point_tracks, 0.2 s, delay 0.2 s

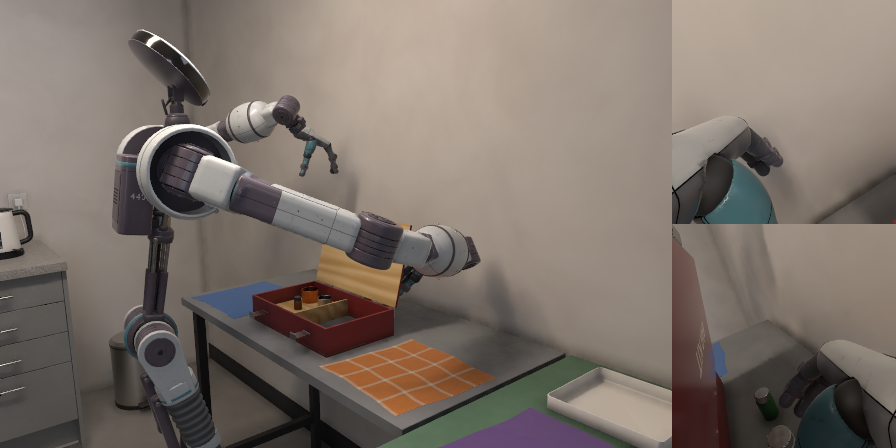R 207 201 1828, -72 68 15, 3 -18 98, 67, tips 21 14 153, 30 101 154, 6 101 154. L -64 -198 2106, 3 98 18, -81 13 -57, 119, tips 22 14 152, 30 -130 154, 6 -130 154. Base. Camera 1493, -3 -98 -18
0: (427.0, 260.7, 1.811)
1: (400.4, 289.5, 1.786)
2: (398.1, 281.7, 1.871)
3: (0.021, 0.014, 0.153)
4: (0.030, 0.101, 0.154)
5: (0.006, 0.101, 0.154)
10: (316.8, 136.8, 2.084)
11: (302.0, 171.0, 2.067)
12: (333.1, 168.1, 2.146)
13: (0.022, 0.014, 0.152)
14: (0.030, -0.130, 0.154)
15: (0.006, -0.130, 0.154)
base: (0.000, 0.000, 0.000)

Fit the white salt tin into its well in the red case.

0: (422.3, 265.5, 1.842)
1: (395.3, 293.2, 1.816)
2: (393.1, 285.0, 1.901)
10: (316.8, 137.0, 2.084)
11: (302.0, 171.2, 2.067)
12: (333.1, 168.3, 2.146)
